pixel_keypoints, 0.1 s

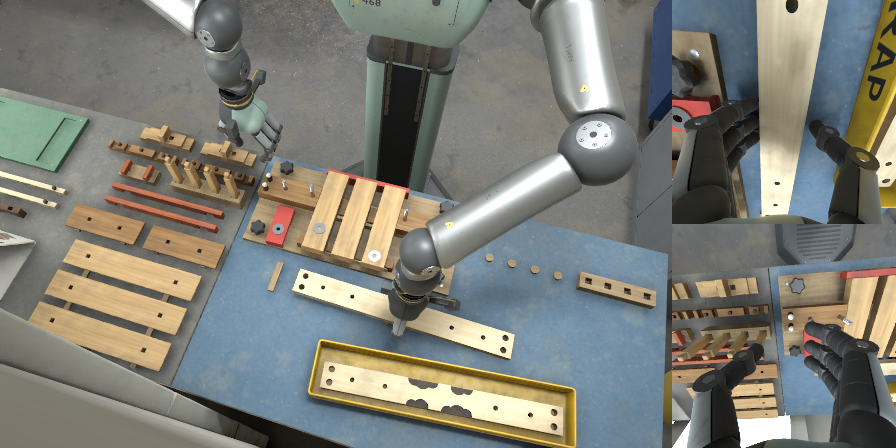R -174 -167 1070, 4 44 90, 96 25 -16, 47, tips 0 -33 144, 23 32 147, 0 32 146, -23 32 147. L 138 185 1071, 1 44 90, -31 85 -42, 58, tips 0 39 145, 23 -37 147, 0 -37 147, -23 -37 147. Base. Camera 1064, -3 -44 -90

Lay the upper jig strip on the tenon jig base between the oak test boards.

R405325500401374501432385500t500500500i500500500m500500500r500500500 L572604503559659501569604503t500500501i500500500m500500500r500500500 B500500500
